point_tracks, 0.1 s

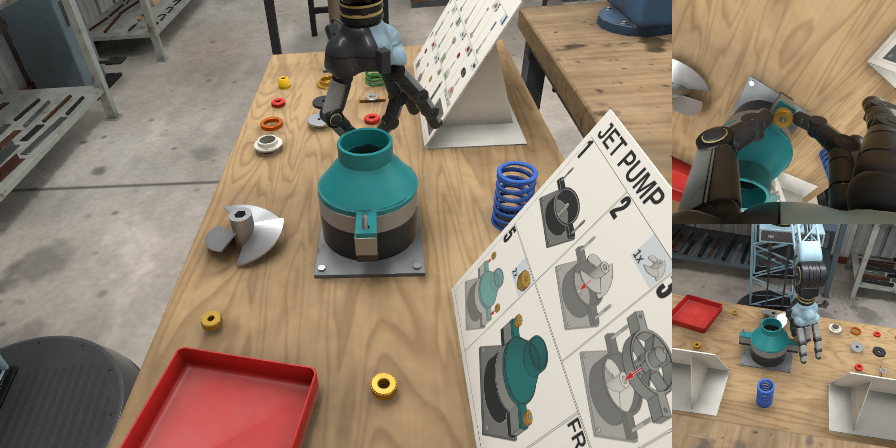R 51 -147 843, 8 78 62, 89 -34 30, 25, tips 0 -26 175, 30 107 170, 0 22 177, -30 108 170. Base. Camera 536, -9 -78 -62
0: (363.1, 58.6, 0.768)
1: (354.5, 135.5, 0.836)
2: (379.1, 127.4, 0.850)
3: (0.000, -0.026, 0.175)
4: (0.030, 0.107, 0.170)
5: (0.000, 0.022, 0.177)
6: (-0.030, 0.108, 0.170)
base: (0.000, 0.000, 0.000)

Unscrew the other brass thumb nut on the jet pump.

0: (362.5, 58.6, 0.769)
1: (353.0, 132.7, 0.844)
2: (380.4, 130.0, 0.843)
5: (0.000, 0.021, 0.177)
base: (0.000, 0.000, 0.001)
